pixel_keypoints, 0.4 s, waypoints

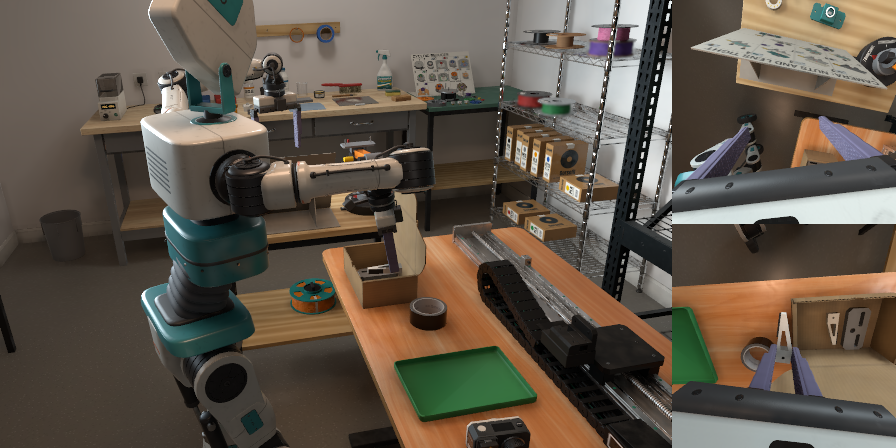R 152 107 1506, 20 90 38, 0 -39 92, 27. L -184 -247 1821, 3 92 39, 86 -23 47, 128. Base. Camera 825, -3 -92 -39

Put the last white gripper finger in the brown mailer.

R551487548560546558557541541 L439328500
